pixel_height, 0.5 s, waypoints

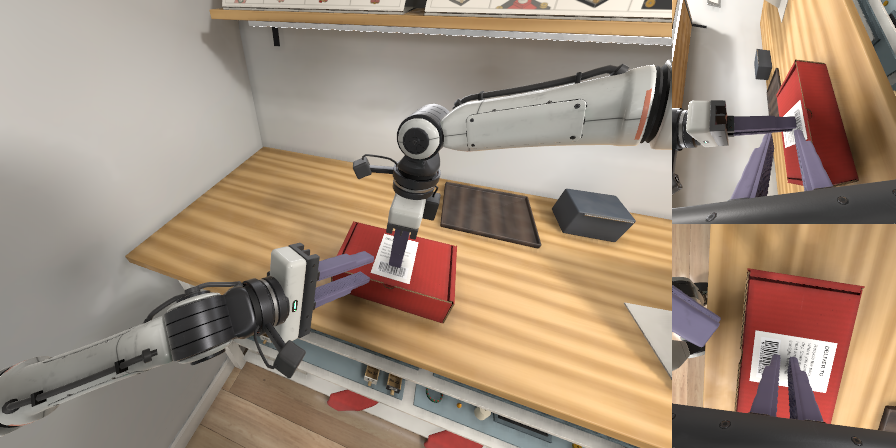R 123 408 355, 0 100 0, 35 0 94, 12. L 45 365 291, 75 32 57, -14 93 -35, 30. Base. Head 0 42. Camera 493, 0 67 74, 100 0 0

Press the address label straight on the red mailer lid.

R393266081500500501500 L361267129500499500500 B500500500 E501500
